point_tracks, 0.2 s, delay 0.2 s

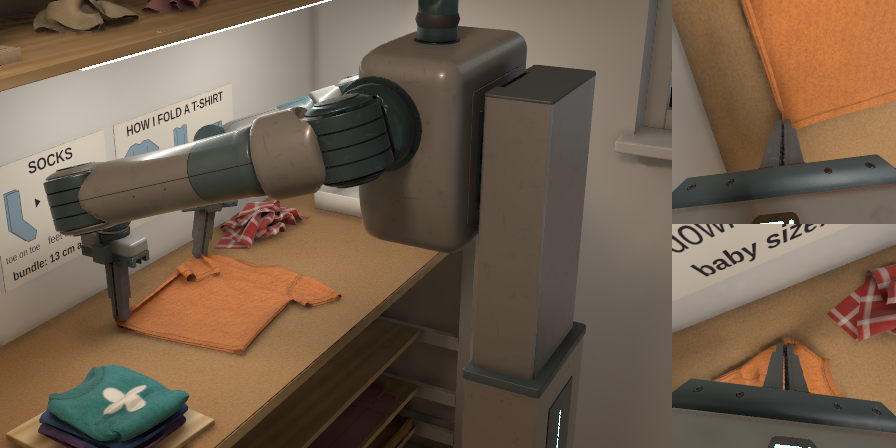R -301 60 2133, -17 87 46, 84 -11 53, 4. L -419 173 1880, 1 93 37, 86 18 -47, 3. Base. Camera 892, -1 -93 -37
0: (205.1, 202.5, 2.077)
1: (194.0, 250.9, 2.126)
2: (204.0, 249.5, 2.139)
10: (114.6, 255.5, 1.836)
11: (124.9, 313.1, 1.875)
12: (116.0, 310.4, 1.886)
base: (0.000, 0.000, 0.000)

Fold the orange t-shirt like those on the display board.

0: (205.2, 199.3, 2.074)
1: (193.8, 248.0, 2.122)
2: (204.7, 246.4, 2.136)
10: (114.7, 253.2, 1.833)
11: (125.4, 311.0, 1.872)
12: (115.4, 308.1, 1.884)
